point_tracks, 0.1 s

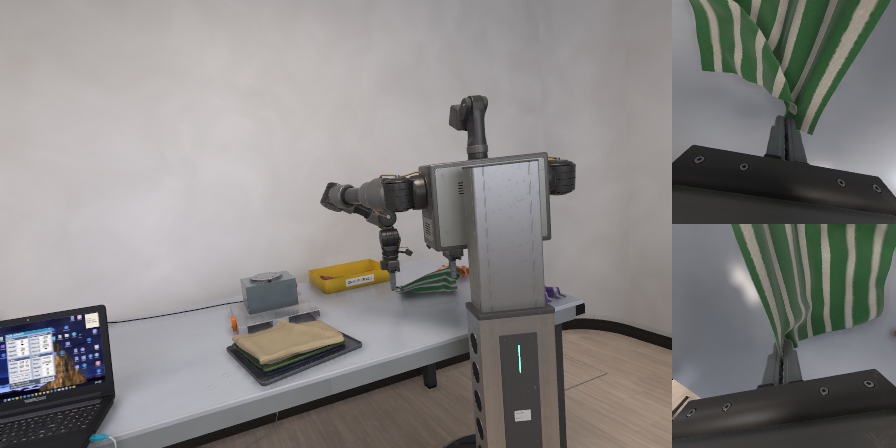R 486 211 1622, 11 99 11, 0 -11 99, 2. L 241 262 1644, 11 99 12, 6 11 -99, 2. Base. Camera 545, -11 -99 -12
0: (450.1, 245.5, 1.608)
1: (452.9, 274.5, 1.611)
2: (451.4, 273.3, 1.633)
10: (389.9, 257.5, 1.630)
11: (393.0, 286.1, 1.633)
12: (391.9, 284.6, 1.655)
base: (0.000, 0.000, 0.000)

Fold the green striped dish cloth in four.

0: (452.0, 251.5, 1.585)
1: (454.8, 280.9, 1.588)
2: (453.3, 279.6, 1.608)
10: (390.8, 261.8, 1.607)
11: (393.9, 290.8, 1.611)
12: (392.9, 289.4, 1.631)
